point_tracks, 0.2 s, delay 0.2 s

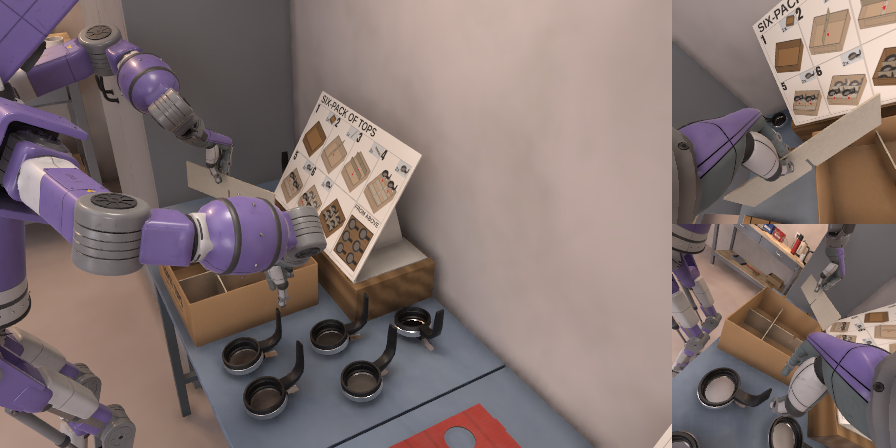R -112 130 1105, 0 84 54, -41 -49 77, 22, tips 15 21 124, 15 73 125, 6 43 74, -10 40 66. L -272 -112 1369, -1 84 54, -57 43 -69, 0, tips 15 -39 124, 22 -51 126, 4 -52 124, -13 -51 121. Base. Camera 859, 0 -84 -54
0: (272.9, 239.1, 1.040)
1: (280.0, 297.7, 1.088)
2: (272.6, 284.8, 1.121)
3: (0.015, 0.021, 0.124)
4: (0.015, 0.073, 0.125)
5: (0.006, 0.043, 0.074)
6: (-0.010, 0.040, 0.066)
10: (215.0, 128.4, 1.305)
11: (217.1, 177.3, 1.362)
12: (223.1, 174.1, 1.376)
13: (0.015, -0.039, 0.124)
14: (0.022, -0.051, 0.126)
15: (0.004, -0.052, 0.124)
16: (-0.013, -0.051, 0.121)
base: (0.000, 0.000, 0.000)

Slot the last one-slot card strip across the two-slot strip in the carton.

0: (272.9, 239.0, 1.040)
1: (280.0, 297.6, 1.088)
2: (272.6, 284.8, 1.121)
5: (0.006, 0.044, 0.074)
6: (-0.010, 0.041, 0.066)
10: (234.2, 142.9, 1.248)
11: (234.3, 192.2, 1.310)
12: (243.1, 190.9, 1.315)
13: (0.017, -0.056, 0.117)
14: (0.020, -0.039, 0.121)
15: (0.004, -0.051, 0.123)
16: (-0.012, -0.049, 0.121)
